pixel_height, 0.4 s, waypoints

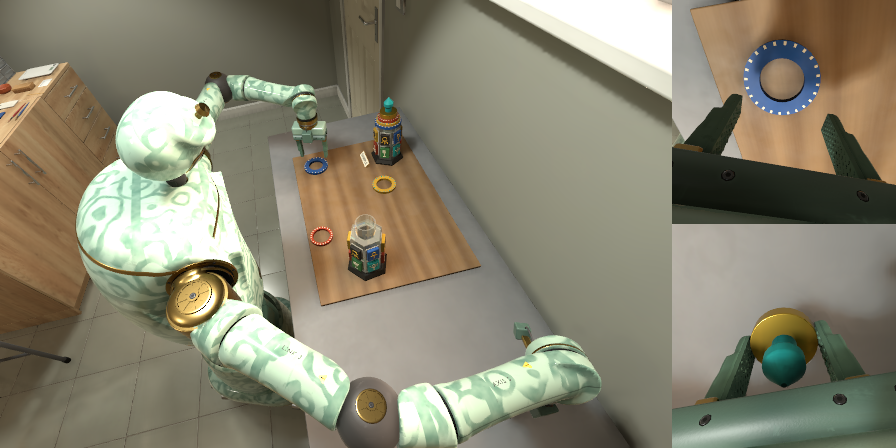R 275 723 109, 0 100 -1, 98 1 19, 58. L -156 702 896, -1 100 0, 99 1 -16, 78. Base. Camera 787, -8 78 62, 99 11 0

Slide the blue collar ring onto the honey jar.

R511395063500500500490 L313154063501507500500 B500500500
